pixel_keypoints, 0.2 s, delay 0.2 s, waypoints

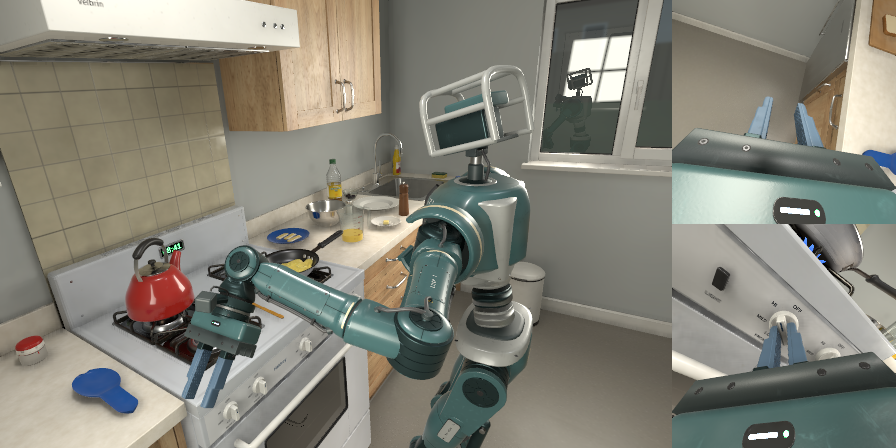R 34 313 1343, -83 -14 54, 28 -94 20, 11. L -209 262 597, -29 91 -29, -87 -12 48, 32. Base. Camera 1574, -6 -94 -33

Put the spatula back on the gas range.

R539647500507637497510631503 L393638500353744501376761500 B500500500
